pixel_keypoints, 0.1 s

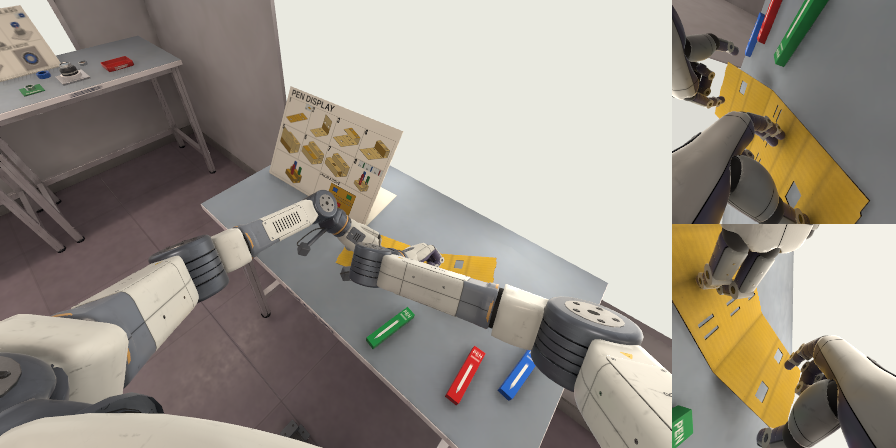R 224 131 715, 68 64 35, 36 -71 61, 51, tips 15 2 124, 15 93 125, 7 43 74, -10 41 66, -22 39 59. L 89 90 846, 31 36 88, -76 -46 46, 88, tips 11 5 124, 21 -99 125, 7 -98 126, -10 -41 65, -21 -40 58. Camera 1559, 0 -66 -75

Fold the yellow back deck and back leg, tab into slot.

R567545483597601504598570491t500513500i500489500m500500500r500500500l500500500 L520533519517539514545565520t504499501i503501501m500500500r500500500l501500499
